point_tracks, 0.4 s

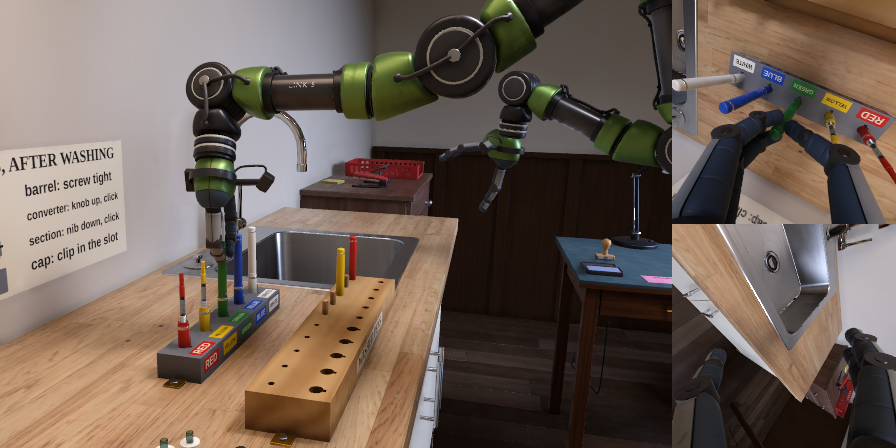R 300 -101 1349, -58 58 57, -53 -80 28, 126, tips 0 -75 146, 12 74 147, -12 74 147. L -177 41 896, -2 89 46, 0 46 -89, 1, tips 0 9 144, 12 -9 147, -12 -8 147. Base. Camera 365, 2 -98 -20
0: (503.1, 145.3, 1.280)
1: (483.5, 204.4, 1.328)
2: (446.3, 155.1, 1.369)
3: (0.000, -0.075, 0.146)
4: (0.012, 0.074, 0.147)
5: (-0.012, 0.074, 0.147)
10: (214.0, 177.5, 0.841)
11: (218.8, 252.9, 0.887)
12: (221.1, 246.2, 0.905)
13: (0.000, 0.009, 0.144)
14: (0.012, -0.009, 0.147)
15: (-0.012, -0.008, 0.147)
base: (0.000, 0.000, 0.000)

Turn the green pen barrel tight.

0: (503.2, 145.3, 1.280)
1: (483.5, 204.4, 1.328)
2: (446.3, 155.1, 1.369)
10: (195.5, 175.3, 0.859)
11: (212.0, 251.5, 0.893)
12: (224.0, 246.9, 0.902)
13: (0.000, -0.001, 0.140)
14: (0.012, 0.000, 0.143)
15: (-0.012, 0.000, 0.143)
